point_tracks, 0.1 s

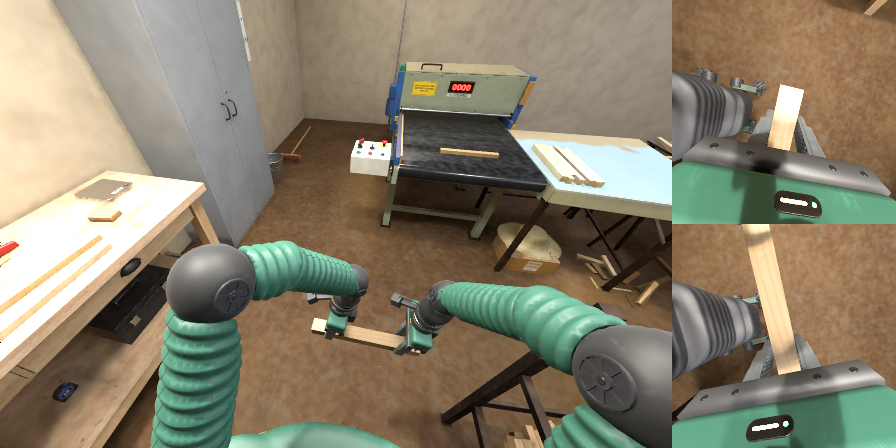R 180 336 683, -20 70 69, 21 -65 73, 35. L -16 307 713, -20 70 69, 21 -66 72, 35. Base. Head 12 42. Camera 922, 0 -74 -67
0: (417.2, 324.5, 0.601)
1: (398.5, 352.0, 0.663)
2: (398.8, 332.2, 0.703)
10: (338.2, 308.6, 0.630)
11: (331.8, 318.1, 0.733)
12: (327.5, 336.3, 0.693)
base: (0.000, 0.000, 0.000)
head: (0.210, 0.731)

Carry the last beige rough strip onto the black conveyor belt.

0: (417.1, 324.6, 0.600)
1: (398.4, 345.5, 0.675)
2: (398.5, 338.4, 0.690)
10: (338.1, 308.8, 0.629)
11: (331.3, 319.8, 0.728)
12: (327.7, 334.7, 0.695)
base: (0.034, 0.002, -0.008)
